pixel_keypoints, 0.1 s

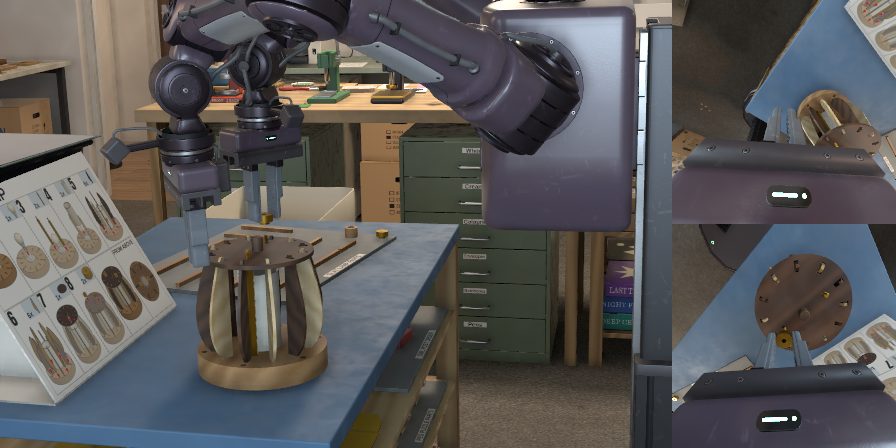R -101 -19 1585, 3 97 24, -78 18 -61, 23. L -167 37 1364, 7 95 29, -33 -25 91, 8. Base. Camera 574, -4 -97 -24

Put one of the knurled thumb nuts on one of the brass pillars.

R425364500439485499419491501 L353402500361538502365550499 B500500500
